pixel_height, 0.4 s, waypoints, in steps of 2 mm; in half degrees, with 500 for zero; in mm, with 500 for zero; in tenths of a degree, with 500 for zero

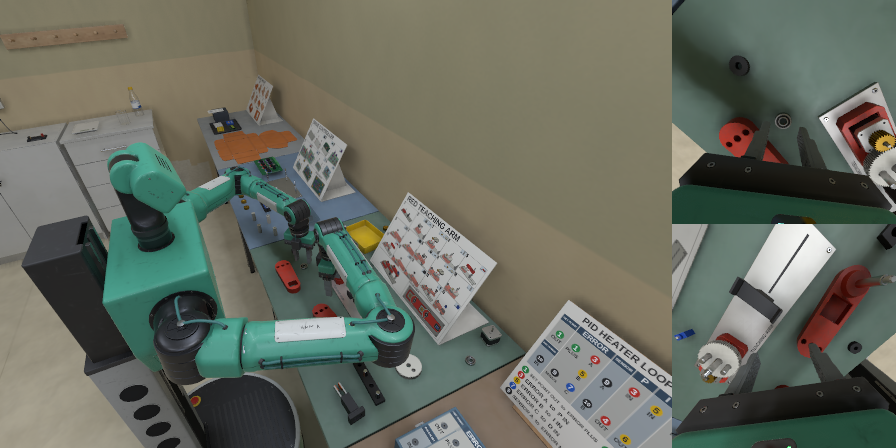R -45 812 816, 0 100 1, -30 1 -95, 72. L -161 867 1006, 0 100 0, 93 0 -36, 41. Base. Camera 1713, -3 58 81, 100 4 0

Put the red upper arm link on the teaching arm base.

R330302441499552501500 L302257423 B500500500
